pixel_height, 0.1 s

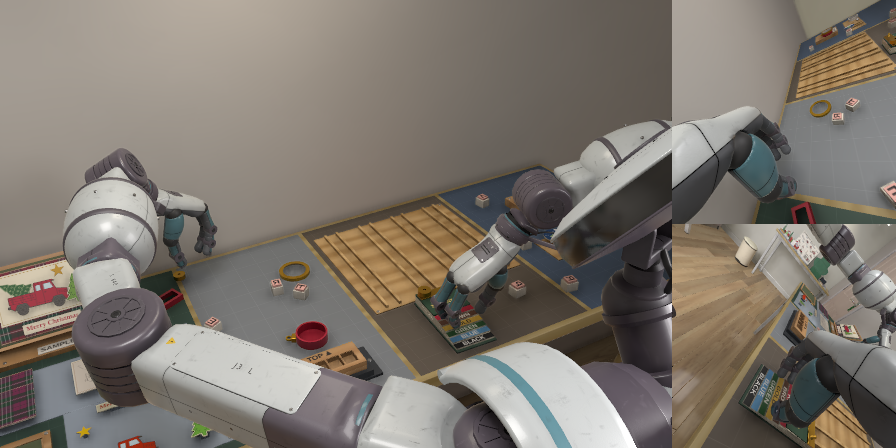R 202 768 961, -10 97 21, -91 -1 -40, 40, tips 21 27 153, 34 88 155, 9 88 155. L -340 724 1138, 0 100 0, -58 0 -82, 39, tips 21 -28 154, 34 -87 155, 9 -87 155. Base. Camera 819, -3 51 86, 100 5 0

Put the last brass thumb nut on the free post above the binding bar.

R466310051500500500501t500500500i500500500m500500500 L178252080499496500500t500500500i500500499m500500500
